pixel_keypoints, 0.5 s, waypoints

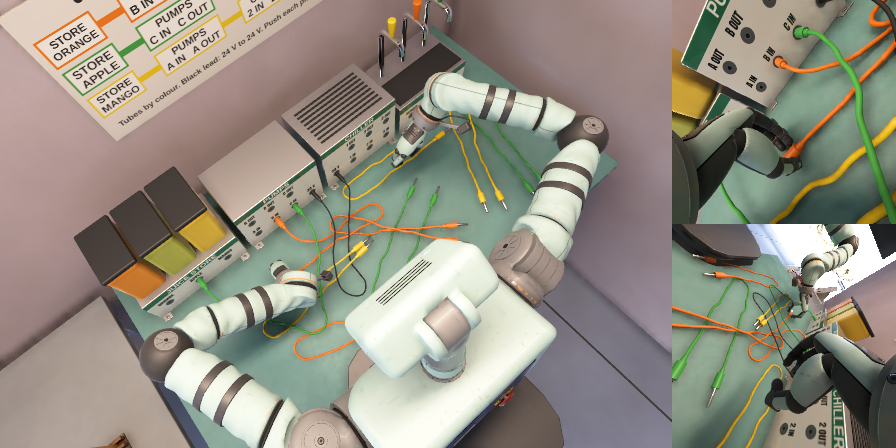R 170 -158 1091, 2 31 95, -77 61 -18, 13, tips 15 22 91, 14 57 92, 5 37 62. L -129 144 1140, 2 44 90, 65 68 -35, 20, tips 13 -23 105, 18 -55 105, 3 -56 105. Base. Camera 1104, -10 -39 -92

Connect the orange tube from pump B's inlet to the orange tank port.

R575366500574396501562409499t500500500i500501500m500500500 L443558504453590505446576502t500495500i500504500m500505500 B500500500
